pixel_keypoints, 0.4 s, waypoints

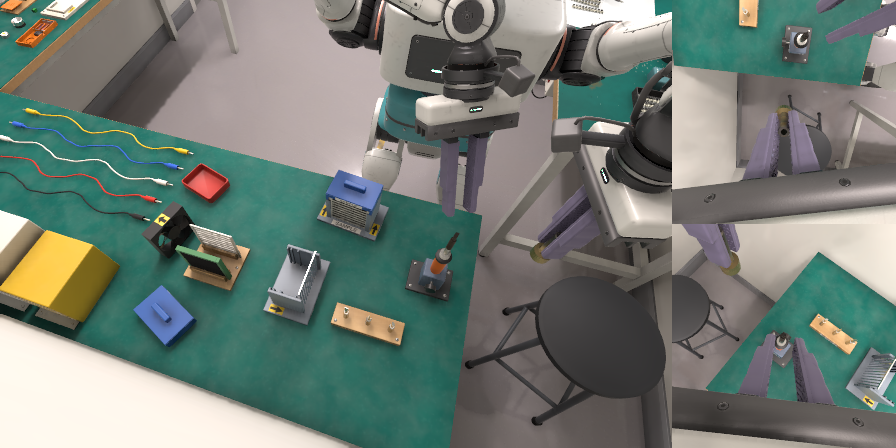R 192 -30 569, 10 85 51, -98 18 -10, 24. L 298 27 502, 0 50 87, 5 -87 50, 13. Base. Camera 735, 0 -50 -87

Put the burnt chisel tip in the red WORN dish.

R619430594 L770454499712518493716538506 B500500500
